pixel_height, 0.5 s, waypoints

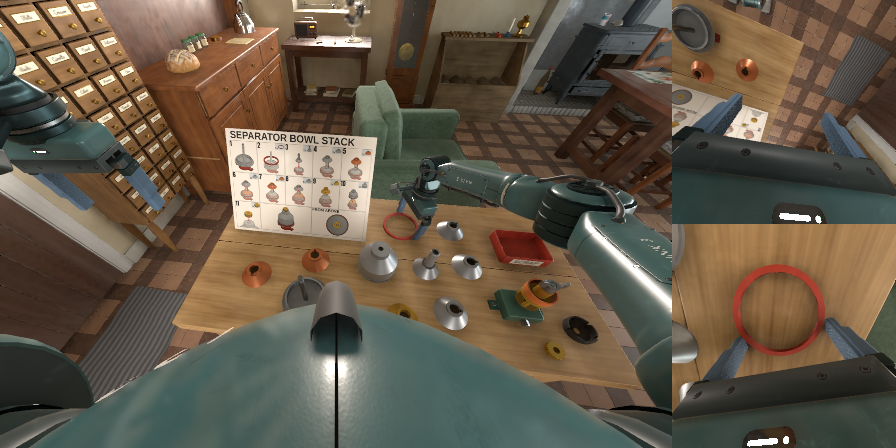R 236 557 474, -9 100 -3, -24 0 97, 110. L -353 256 262, 0 100 0, -100 0 0, 110. Base. Head 0 50. Camera 571, 0 77 64, 100 0 0

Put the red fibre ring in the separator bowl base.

R407221014500500500492 B500500500
